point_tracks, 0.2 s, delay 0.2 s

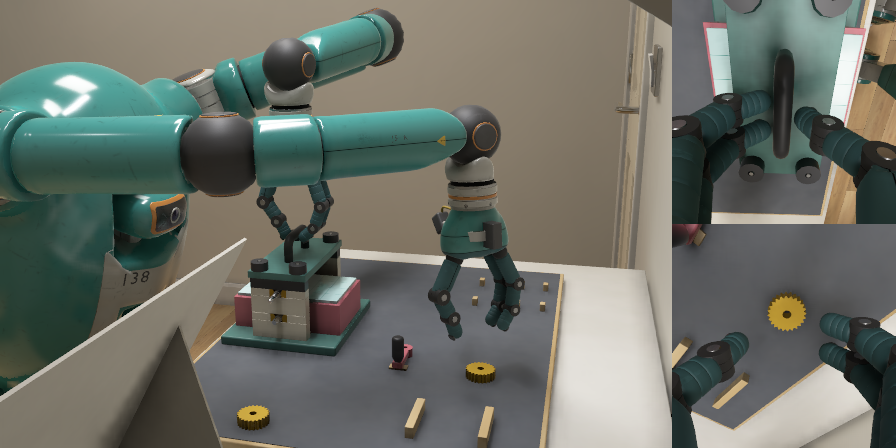R 177 122 1022, 7 98 20, 88 -15 45, 49, tips 0 -33 145, 12 32 147, -12 33 147. L -58 7 1175, 3 96 27, -95 -6 30, 16, tips 0 16 146, 12 -17 147, -12 -17 147. Base. Camera 1285, -2 -96 -27
0: (472.6, 227.0, 0.999)
1: (453.5, 326.0, 1.006)
2: (497.2, 314.8, 1.038)
3: (0.000, -0.033, 0.145)
4: (0.012, 0.032, 0.147)
5: (-0.012, 0.033, 0.147)
10: (291.2, 145.9, 1.143)
11: (283.1, 227.2, 1.181)
12: (306.2, 228.7, 1.170)
13: (0.000, 0.016, 0.146)
14: (0.012, -0.017, 0.147)
15: (-0.012, -0.017, 0.147)
base: (0.000, 0.000, 0.000)

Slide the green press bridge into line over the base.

10: (291.2, 145.8, 1.143)
11: (288.1, 227.5, 1.178)
12: (301.1, 228.3, 1.172)
13: (0.000, -0.004, 0.137)
14: (0.012, -0.002, 0.141)
15: (-0.012, -0.001, 0.141)
